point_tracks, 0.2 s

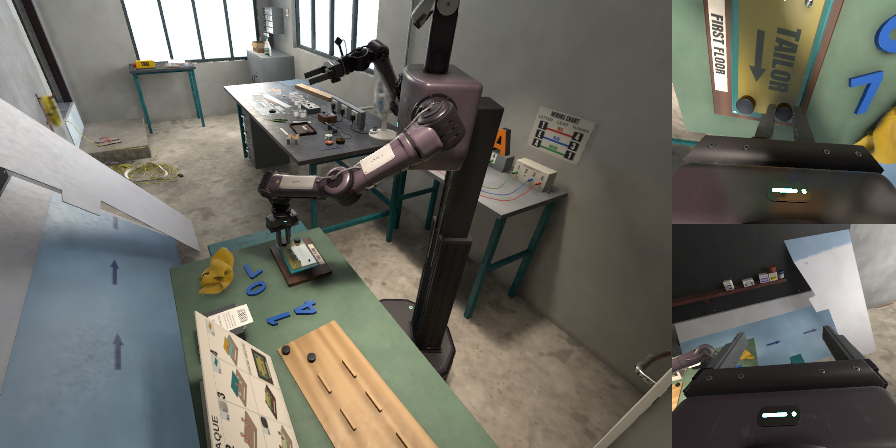R -101 -560 1320, -94 35 -2, -22 -54 81, 110. L -199 67 1318, -2 83 56, -85 29 -45, 24. Base. Camera 878, 2 -82 -57
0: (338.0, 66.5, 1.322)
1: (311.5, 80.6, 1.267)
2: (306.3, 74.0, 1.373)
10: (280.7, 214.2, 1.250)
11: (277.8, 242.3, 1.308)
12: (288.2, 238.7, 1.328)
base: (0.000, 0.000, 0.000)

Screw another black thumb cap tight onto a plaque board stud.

10: (280.9, 214.4, 1.251)
11: (278.7, 240.7, 1.318)
12: (287.5, 240.4, 1.320)
